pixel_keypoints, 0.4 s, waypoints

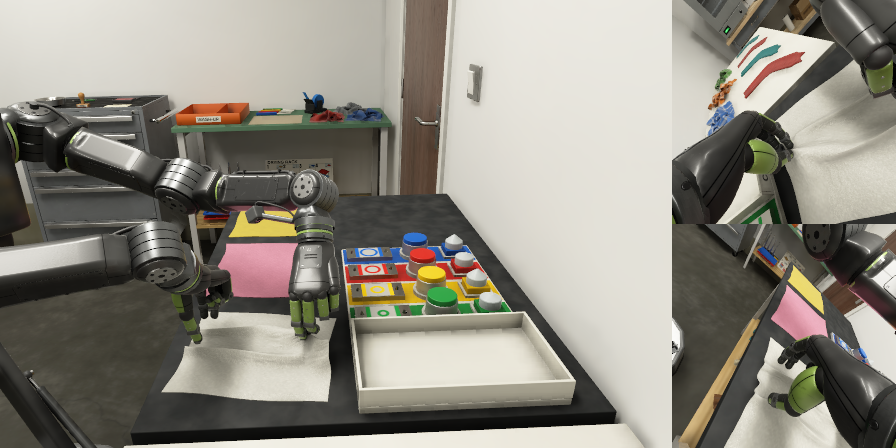R -221 164 793, 8 89 44, 8 -45 89, 47, tips 15 15 125, 24 77 126, 6 77 126, -10 40 66, -22 39 60. L -43 168 769, 8 93 36, 7 -37 93, 0, tips 17 -46 123, 24 -59 125, 6 -42 123, -11 -43 56, -22 -41 51. Base. Camera 494, -2 -92 -38

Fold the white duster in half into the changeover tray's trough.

R352559496361671501374626507t500496499i500504499m500505500r500500500l500500500 L465554500t498493497i499505499m499501499r500500500l500500500 B500500500
